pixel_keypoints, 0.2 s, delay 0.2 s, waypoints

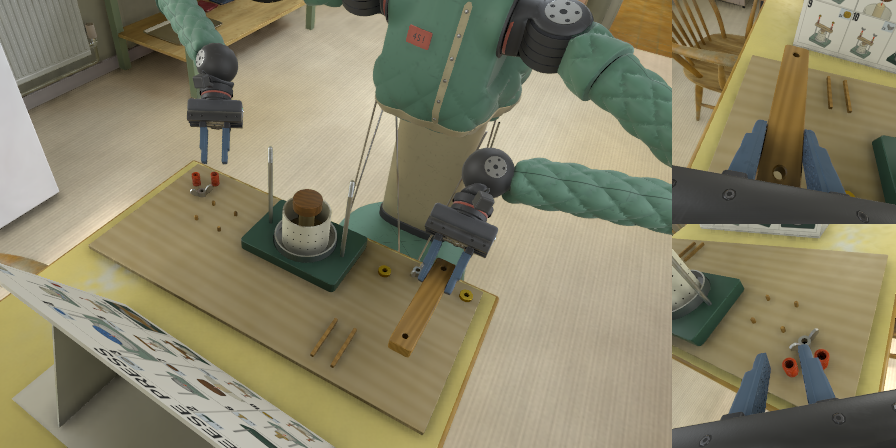R -255 -139 1023, 1 99 -15, -99 -1 -12, 30. L 168 95 814, -46 88 -14, -86 -40 31, 36. Base. Camera 704, 9 -72 -69

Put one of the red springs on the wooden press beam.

R380319501391400500366399500 L629464457571534475593559466 B500500500
